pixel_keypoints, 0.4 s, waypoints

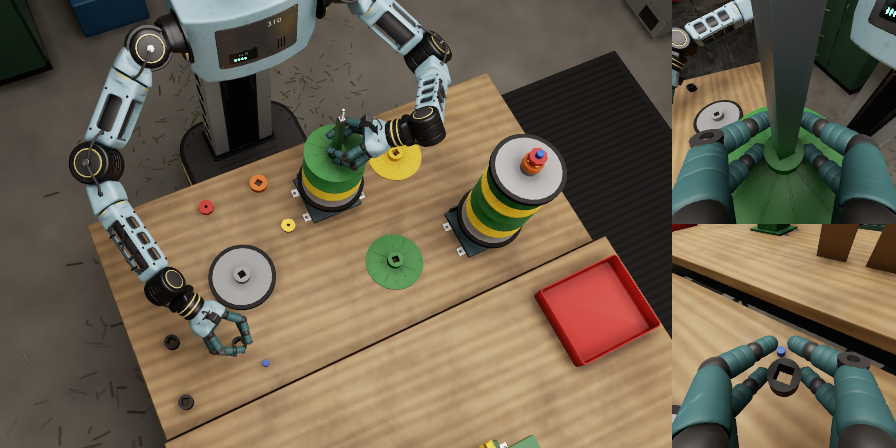R -217 274 1487, 69 63 35, -53 78 -35, 8, tips 19 -13 129, 19 11 128, -19 22 131, -19 -23 131. L -3 -176 1485, -90 15 40, 1 -93 36, 22, tips 19 20 129, 19 -18 129, -19 -26 131, -19 26 131. Base. Camera 1589, 8 -36 -93

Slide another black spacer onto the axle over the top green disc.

R376588463425608472422621474t500500500i500499500m500489497r500511497 L545373512498368515498410508t500514502i500483502m500491501r500509501 B500500500
